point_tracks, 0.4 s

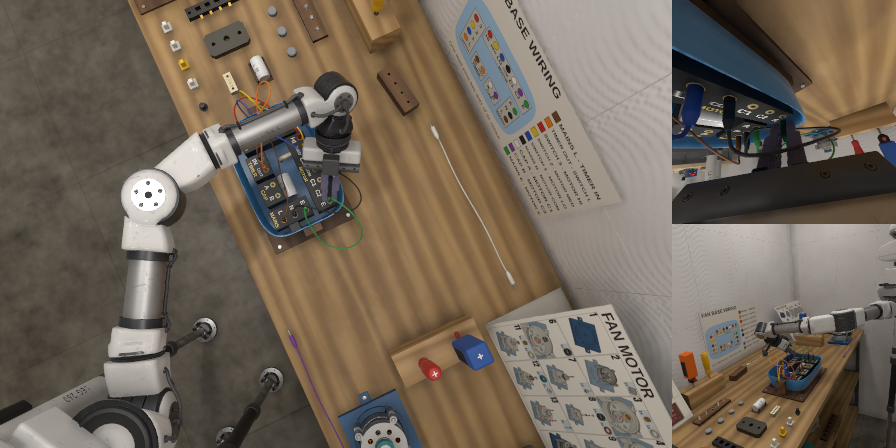R -13 -62 1008, -5 76 64, 100 8 -1, 9. Base. Camera 1943, 0 -9 -100
0: (331.5, 143.5, 0.931)
1: (321.9, 192.9, 1.008)
2: (335.5, 193.9, 1.008)
base: (0.000, 0.000, 0.000)

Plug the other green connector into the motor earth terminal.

0: (331.3, 145.6, 0.950)
1: (323.9, 194.1, 1.027)
2: (333.2, 194.8, 1.027)
